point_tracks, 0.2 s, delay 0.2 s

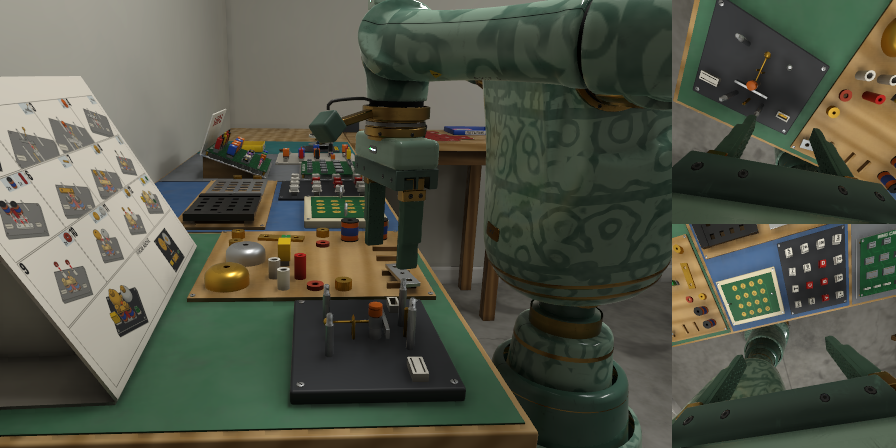R 92 -342 1093, -1 96 27, -6 -27 96, 110. L 59 23 591, -2 96 26, -33 -26 91, 75. Base. Camera 266, 1 -96 -27
0: (382.1, -7.1, 1.061)
1: (384.6, 55.1, 1.030)
2: (375.8, 57.1, 1.155)
10: (393.9, 135.0, 0.560)
11: (371.8, 232.4, 0.635)
12: (408.1, 257.7, 0.548)
base: (0.000, 0.000, 0.000)

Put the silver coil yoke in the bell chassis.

0: (382.0, -7.0, 1.061)
1: (384.5, 55.1, 1.031)
2: (375.7, 57.2, 1.156)
10: (405.0, 137.3, 0.643)
11: (386.0, 221.1, 0.726)
12: (417.0, 245.7, 0.626)
